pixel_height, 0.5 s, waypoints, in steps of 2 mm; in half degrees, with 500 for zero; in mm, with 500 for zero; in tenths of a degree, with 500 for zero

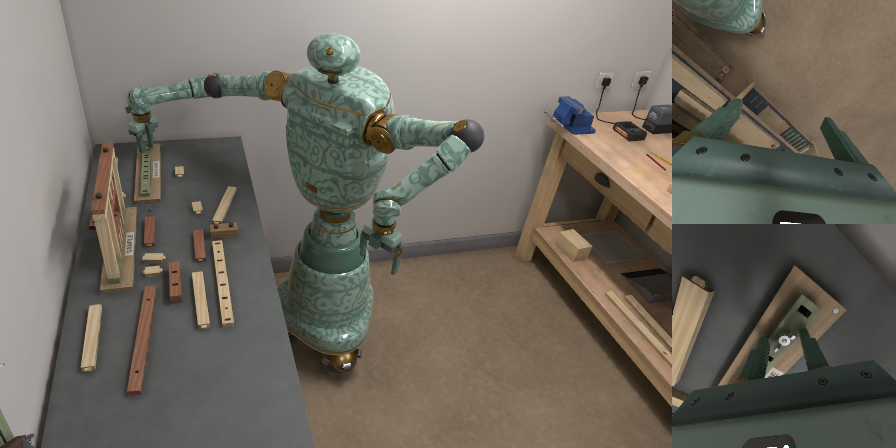R -682 1133 1963, -1 100 0, 46 0 89, 42. L 206 1092 1291, 0 100 0, 76 0 -65, 110. Base. Camera 2021, 4 60 80, 100 -7 0

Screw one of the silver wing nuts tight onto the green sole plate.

R145146444501376500500 L377260464501499500500 B500500499
